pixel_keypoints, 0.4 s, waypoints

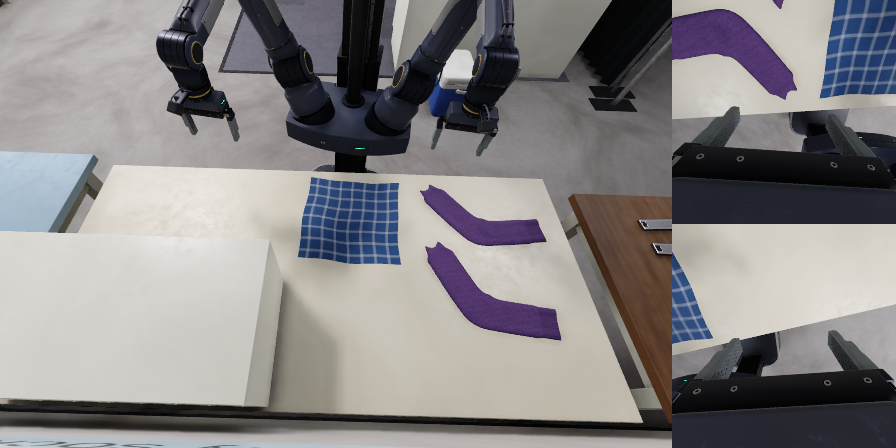R -329 -247 833, -2 52 86, -98 -16 8, 110. L 322 -205 822, -2 52 86, -98 -17 8, 110. Base. Camera 824, 2 -52 -85

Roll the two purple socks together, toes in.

R363305500401368500356358500 L637329500594379500643390500 B498632525
